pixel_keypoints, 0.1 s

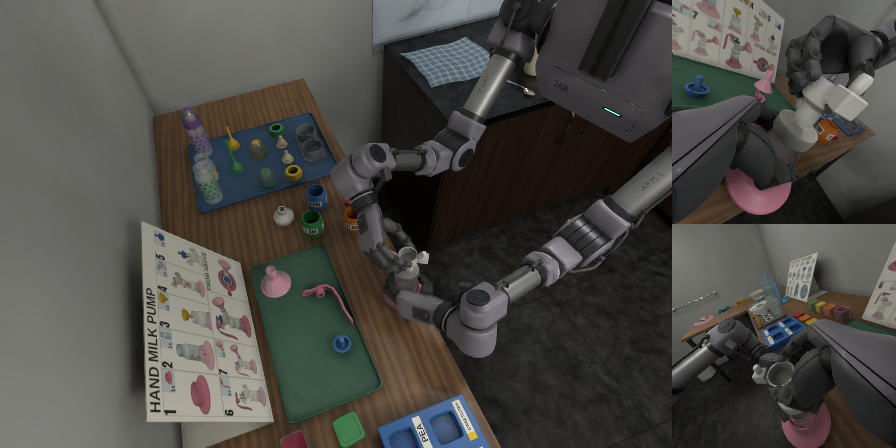R 158 69 875, 80 56 24, -36 75 -55, 33, tips 13 22 124, 22 69 125, 5 71 125, -12 65 122, -33 70 109. L 170 128 960, -3 -46 89, 100 -10 -2, 42, tips 12 -19 124, 23 -75 125, 5 -78 125, -12 -42 57, -27 -39 53. Base. Camera 1733, -7 -61 -79

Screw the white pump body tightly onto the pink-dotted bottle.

R529495507573535495567555506t509544481i498474491m500484494r500493497l497495500 L583624499577575501559580498t508455482i498525493m500525492r500500500l500500499 B500500500
